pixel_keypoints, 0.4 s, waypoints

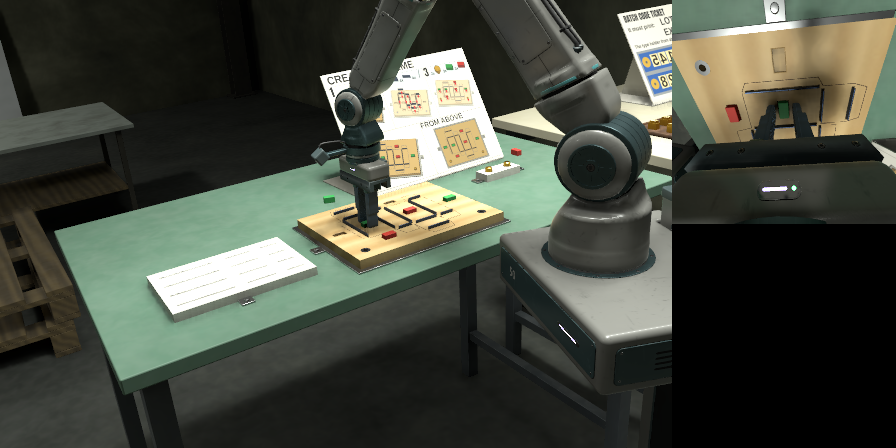R 62 -11 1275, 9 92 38, -49 -29 82, 24. Base. Camera 517, -10 -92 -38

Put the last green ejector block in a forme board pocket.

R524391498536484496523474501 B500500500
